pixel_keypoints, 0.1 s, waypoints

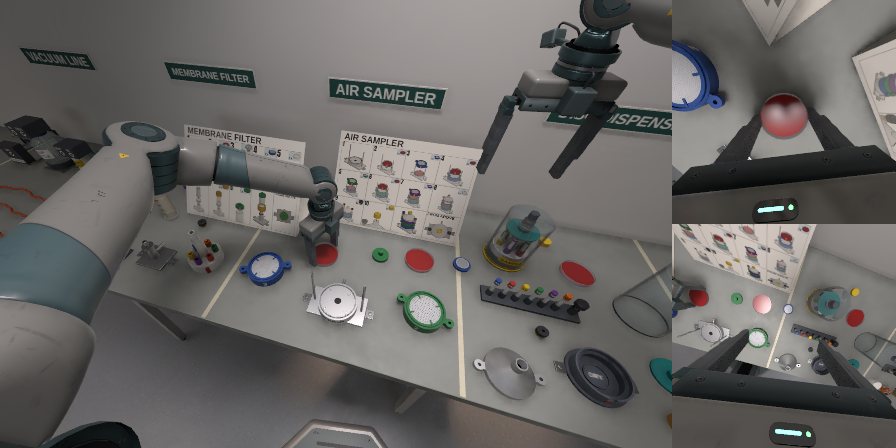R 358 -109 517, 0 69 73, 99 8 -7, 128. L -37 86 815, 0 69 73, 64 -56 53, 87. Base. Camera 671, 0 -69 -73

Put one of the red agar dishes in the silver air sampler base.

R718323500642412500721419500 L486494484497521483476550488 B500501500
